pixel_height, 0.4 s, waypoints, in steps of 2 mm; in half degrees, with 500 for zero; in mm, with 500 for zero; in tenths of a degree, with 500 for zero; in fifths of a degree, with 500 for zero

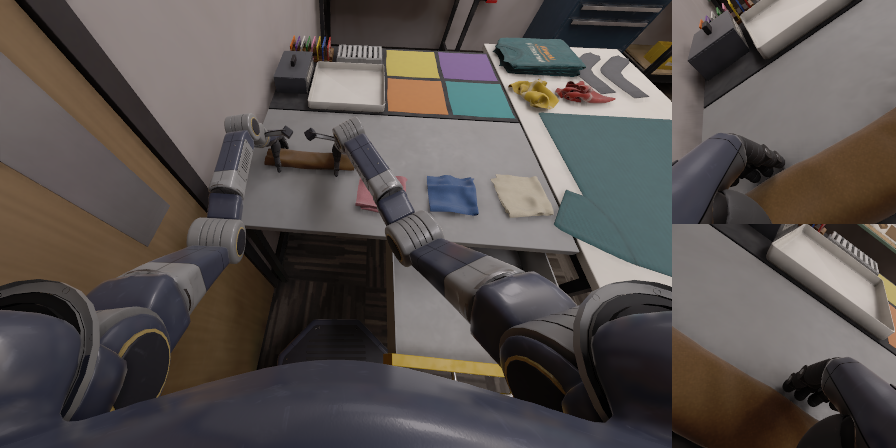R 6 593 595, -10 99 1, 8 0 100, 96, tips 15 -9 124, 21 102 125, 4 102 125, -12 103 122, -28 102 104. L -191 593 613, 11 99 -1, -8 0 -100, 96, tips 15 9 124, 21 -102 125, 4 -102 125, -12 -103 122, -28 -102 104. Base. Head 0 60. Camera 1370, 0 87 50, 100 0 0

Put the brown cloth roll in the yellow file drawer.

R337160389500499500473t500514500i500486500m500486500r500487500l501490504 L281156389500500500476t500486500i500511500m500513500r500513500l500506503 B500500500 E501500
